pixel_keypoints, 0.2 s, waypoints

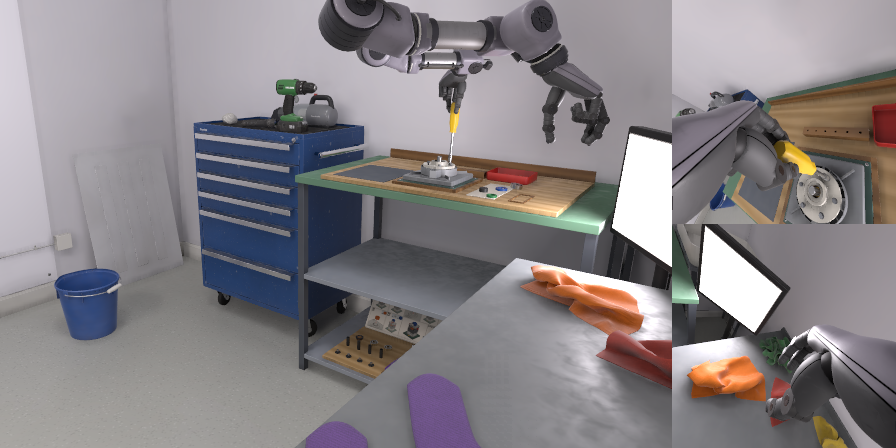R 442 -165 1005, -2 96 29, 100 2 -1, 53, tips 15 13 124, 24 81 125, 5 81 126, -11 40 66, -27 38 59. L 401 -390 1804, -4 95 30, 10 30 -95, 19, tips 17 -27 124, 22 -63 126, 5 -59 125, -12 -43 56, -28 -40 51. Base. Camera 1243, 1 -96 -29

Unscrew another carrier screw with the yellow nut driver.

R740270500710368500751369500t501499500i500500500m500500500r500500500l500500500 L620273499616327505617327496t504463484i498527488m500514493r500500500l500500500 B500500500
